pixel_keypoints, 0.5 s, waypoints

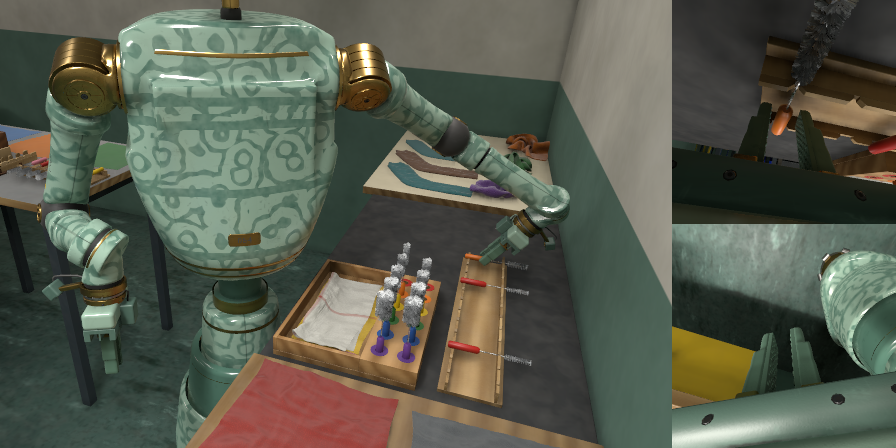R -380 236 856, -3 95 31, -19 -31 93, 15. L 383 84 1284, -60 62 51, -31 40 -86, 26. Base. Camera 646, 5 -90 -43

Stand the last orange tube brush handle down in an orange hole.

R270609500 L683508502647556503648544502 B500500500
